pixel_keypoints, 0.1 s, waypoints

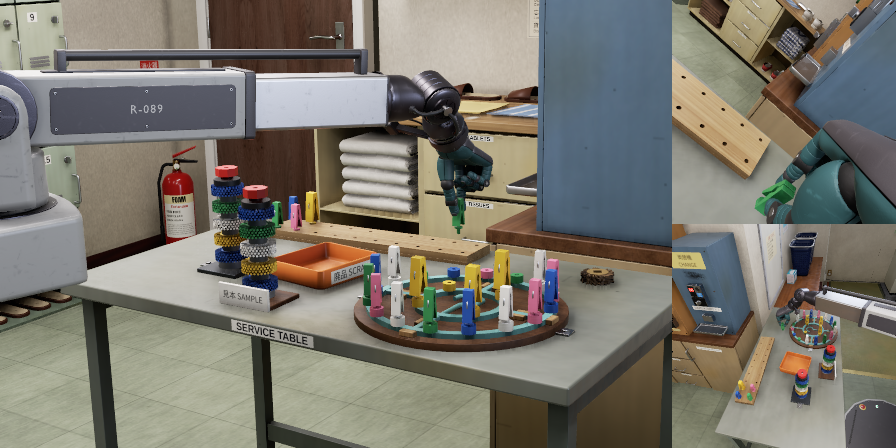R 208 -30 1843, 3 97 24, 55 -22 80, 0, tips 16 37 122, 16 63 122, 7 33 70, -8 28 64, -17 31 56. Base. Camera 542, -3 -97 -24

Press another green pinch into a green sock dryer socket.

R661386457657497456664492459t502513495i502487497m500500500r500500500l500500501 B500500500
